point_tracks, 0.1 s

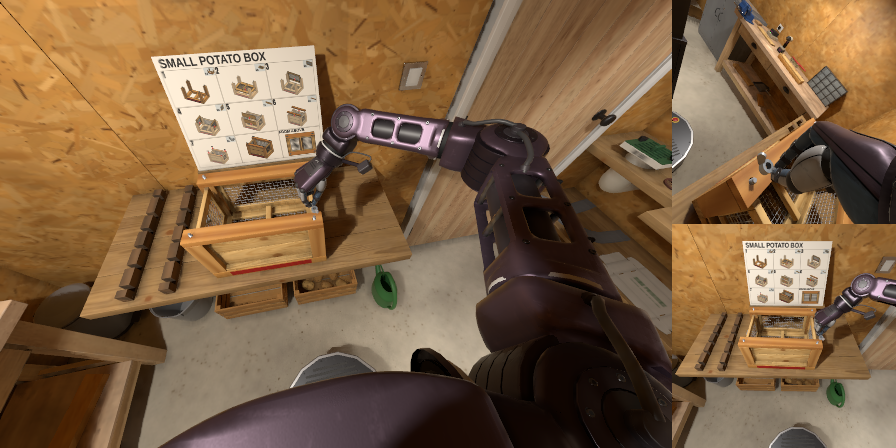R -59 -54 552, -5 55 83, -87 38 -31, 0, tips 14 36 104, 15 47 105, 6 38 53, -8 36 47, -18 35 43. Base. Head -11 54. Camera 701, 0 -58 -81
0: (309.2, 163.5, 0.453)
1: (314.8, 199.8, 0.556)
2: (307.5, 202.6, 0.549)
3: (0.014, 0.036, 0.104)
4: (0.015, 0.047, 0.105)
5: (0.006, 0.038, 0.053)
6: (-0.008, 0.036, 0.047)
7: (-0.018, 0.035, 0.043)
base: (0.000, 0.000, 0.000)
head: (-0.199, 0.950)

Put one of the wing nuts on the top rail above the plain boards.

0: (304.9, 166.3, 0.460)
1: (310.7, 199.9, 0.565)
2: (304.0, 203.6, 0.558)
3: (0.015, 0.046, 0.100)
4: (0.015, 0.037, 0.101)
6: (-0.009, 0.035, 0.047)
7: (-0.018, 0.034, 0.044)
